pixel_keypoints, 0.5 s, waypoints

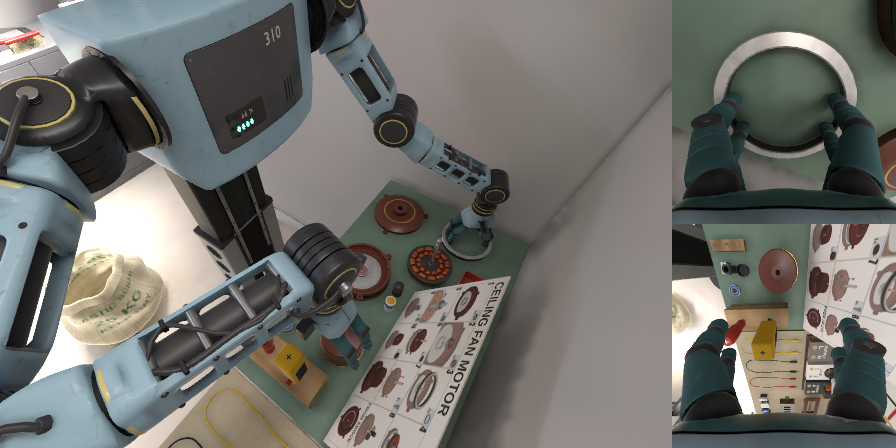R -13 175 512, 1 60 80, 80 47 -37, 112, tips 19 -66 131, 19 66 131, -19 66 131, -19 -66 131. L 405 39 946, 3 60 80, -100 -6 8, 91, tips 19 54 135, 19 -53 135, -19 -50 135, -19 51 135. Base. Camera 1583, -2 -61 -79

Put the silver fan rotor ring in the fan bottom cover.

R489611501462621500525691501t500500500i500500500m500500500r500500500 L645470470610506475655511472t500525490i500472489m500465486r500532487 B500500500
